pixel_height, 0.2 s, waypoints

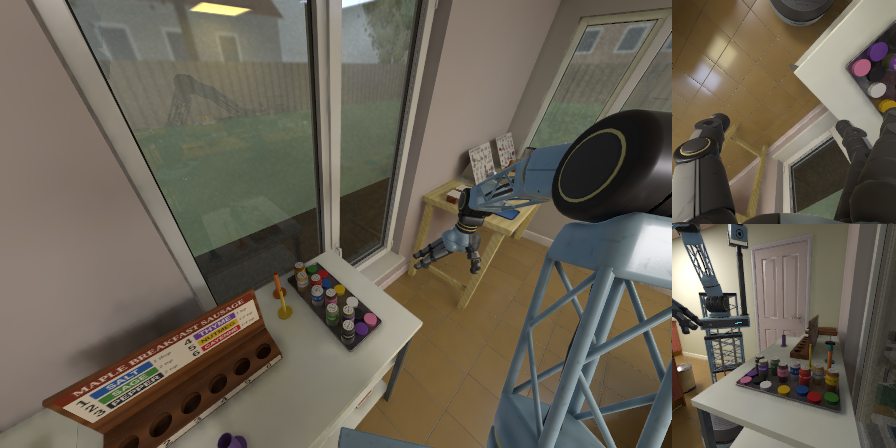R 429 613 600, 0 100 1, -99 0 15, 148, tips 0 -87 176, 30 125 157, 0 84 179, -30 120 161. Base. Camera 929, 0 57 82, 100 0 0

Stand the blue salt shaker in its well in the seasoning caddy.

R435267303502493500482t500511499i500500500m500490500r500505495 B500500500
